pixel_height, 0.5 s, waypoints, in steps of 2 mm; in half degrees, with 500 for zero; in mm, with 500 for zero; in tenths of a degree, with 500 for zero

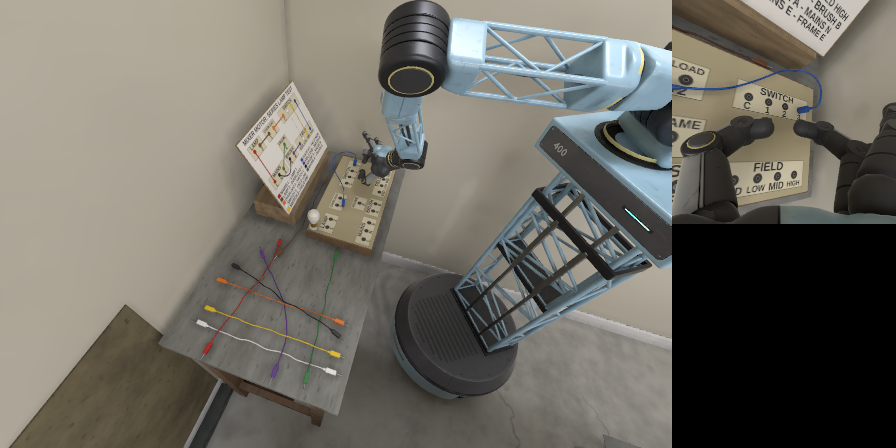R 154 808 922, -48 70 53, 20 -50 84, 23, tips 0 -24 158, 30 124 157, 0 22 160, -30 124 157. Base. Camera 1732, 5 79 61, 100 -6 0

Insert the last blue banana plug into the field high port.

R355174459518462448501t500499500i500500500m500500500r500500500 B499500500
